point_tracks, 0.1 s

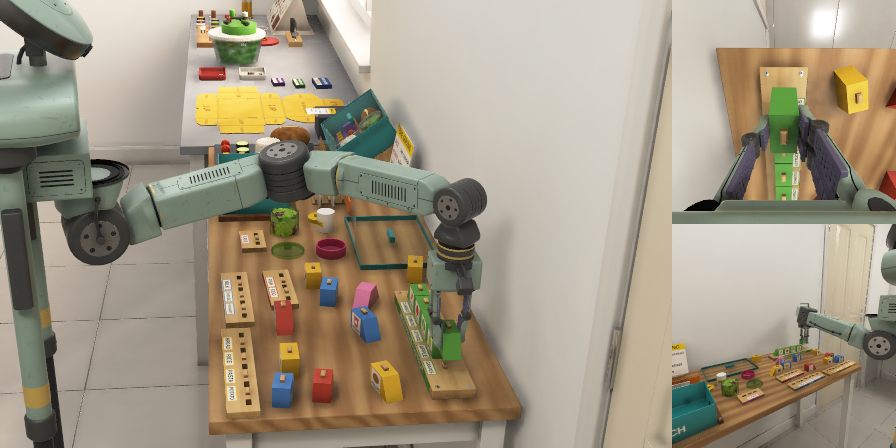R 198 189 1657, -3 92 40, -99 2 -12, 31. Base. Camera 926, 3 -92 -40
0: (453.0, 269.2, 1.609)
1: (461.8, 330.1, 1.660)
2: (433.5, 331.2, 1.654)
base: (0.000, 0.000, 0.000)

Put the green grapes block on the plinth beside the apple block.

0: (451.7, 279.8, 1.617)
1: (452.4, 340.2, 1.666)
2: (441.3, 340.7, 1.663)
